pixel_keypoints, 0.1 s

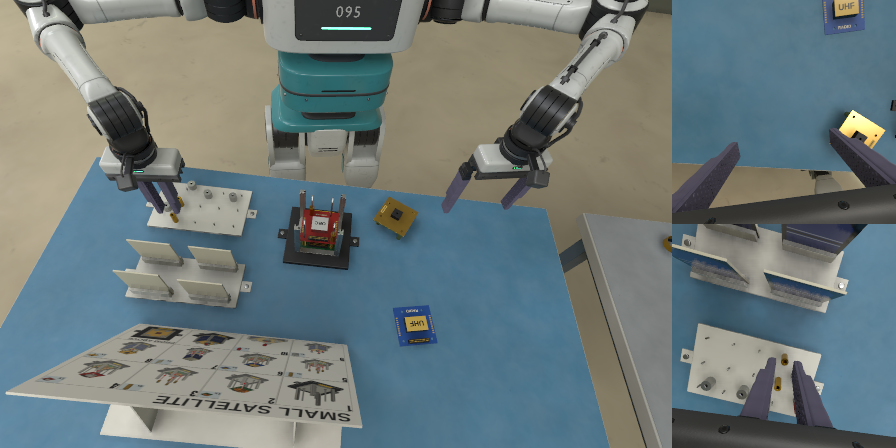R -369 -39 785, -8 51 86, -100 -2 -8, 24. L 306 -43 773, -8 51 86, -99 6 -13, 128. Base. Camera 1603, 8 -51 -86

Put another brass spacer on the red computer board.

R314424508
